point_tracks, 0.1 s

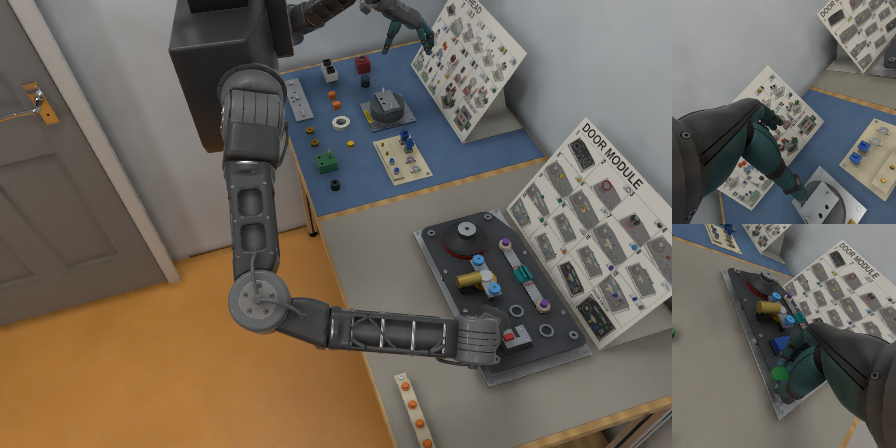R 286 238 1091, 8 64 77, 56 -66 50, 20, tips 15 28 124, 24 63 125, 6 63 125, -10 40 61. L 191 -471 1466, 8 64 77, -99 -2 13, 96, tips 15 12 123, 21 -106 124, 4 -106 125, -13 -107 122. Base. Camera 1097, -8 -63 -77
0: (485.2, 310.3, 0.999)
1: (472.8, 348.8, 1.081)
2: (481.3, 333.4, 1.101)
3: (0.015, 0.028, 0.124)
4: (0.024, 0.063, 0.125)
5: (0.006, 0.063, 0.125)
6: (-0.010, 0.040, 0.061)
10: (406.5, 7.3, 1.374)
11: (384.2, 49.4, 1.473)
12: (427.4, 48.7, 1.459)
13: (0.015, 0.012, 0.123)
14: (0.021, -0.106, 0.124)
15: (0.004, -0.106, 0.125)
16: (-0.013, -0.107, 0.122)
base: (0.000, 0.000, 0.000)

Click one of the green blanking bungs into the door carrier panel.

0: (505.6, 288.2, 1.012)
1: (493.5, 325.0, 1.097)
2: (498.6, 315.6, 1.110)
3: (0.017, 0.042, 0.121)
4: (0.023, 0.054, 0.122)
5: (0.006, 0.055, 0.122)
6: (-0.010, 0.041, 0.059)
10: (406.5, 7.2, 1.374)
11: (384.2, 49.4, 1.474)
12: (427.3, 48.6, 1.459)
